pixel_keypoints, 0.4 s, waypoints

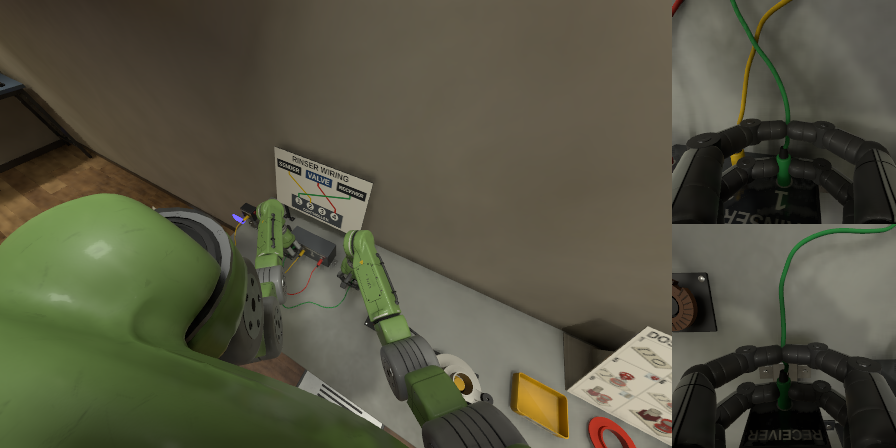R 63 215 835, -1 63 78, -87 -39 30, 0, tips 18 -7 130, 18 5 131, -18 10 130, -18 -11 129. L -195 128 963, 14 68 72, -84 -30 45, 0, tips 19 9 131, 18 -5 131, -18 -11 130, -18 11 129. Base. Camera 877, 0 -60 -80

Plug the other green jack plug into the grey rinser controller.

R519560500519585500514581500t500511490i500481484m500480486r500519487 L445515500451540503457544498t500490492i500515488m500515490r500485491 B501500499
